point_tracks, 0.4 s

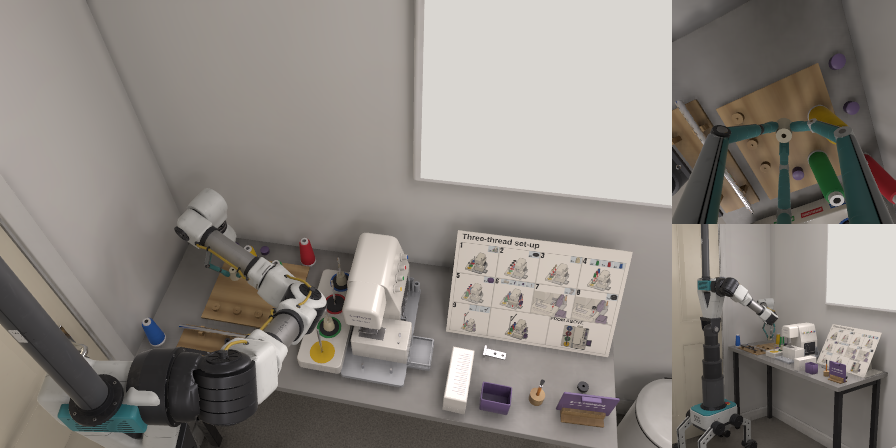R -299 138 1792, 9 62 78, 92 -36 18, 20, tips 0 -16 199, 14 9 199, -15 9 199. Base. Camera 2281, -9 -63 -77
0: (222.8, 245.9, 1.699)
1: (226.0, 273.0, 1.788)
2: (238.9, 267.9, 1.795)
3: (0.000, -0.016, 0.199)
4: (0.014, 0.009, 0.199)
5: (-0.015, 0.009, 0.199)
base: (0.000, 0.000, 0.000)

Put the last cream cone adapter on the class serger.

0: (249.5, 241.7, 1.607)
1: (254.1, 269.2, 1.698)
2: (262.8, 267.4, 1.699)
3: (0.000, -0.002, 0.194)
4: (-0.001, -0.001, 0.193)
5: (0.002, -0.003, 0.192)
